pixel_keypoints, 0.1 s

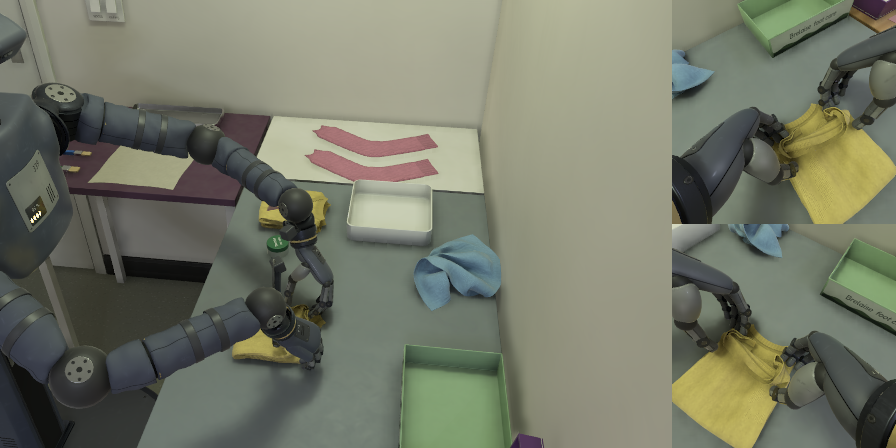R -91 246 1329, -35 46 82, 94 23 27, 41, tips 15 19 124, 21 75 125, 4 75 125, -13 75 122, -28 77 109. L -76 178 1421, -42 86 30, -89 -45 3, 41, tips 15 -19 124, 21 -75 125, 4 -75 125, -12 -75 122, -27 -77 109. Base. Camera 1042, 1 -80 -60

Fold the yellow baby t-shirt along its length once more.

R473648499443676501470682499t500500500i500500500m500500500r500500500l500500500 L487550500455612500477627499t500500500i500500500m500500500r500500500l500500500 B500500500
